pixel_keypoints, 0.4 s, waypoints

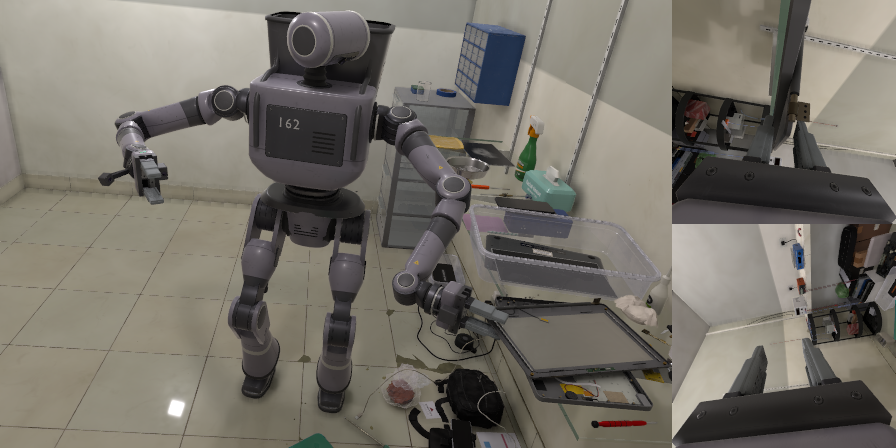R -399 -81 1134, 48 40 -78, -5 90 43, 50. L 332 207 1053, 84 31 -44, 9 -89 -45, 30. Camera 645, 9 -89 -45

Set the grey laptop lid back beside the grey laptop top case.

R309418500 L595613500652626496645667504
